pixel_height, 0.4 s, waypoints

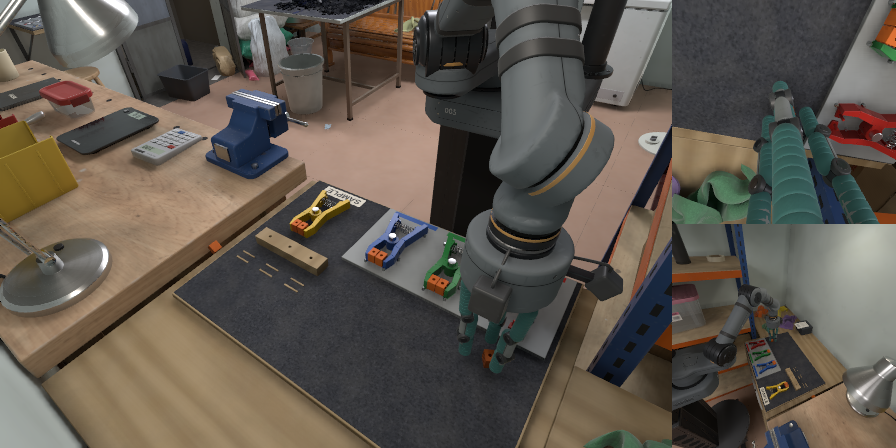R 165 480 298, 0 100 1, -38 0 93, 33. Base. Camera 529, -4 65 76, 100 7 0

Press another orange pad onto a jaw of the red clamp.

R484347046500500500500 B500500500
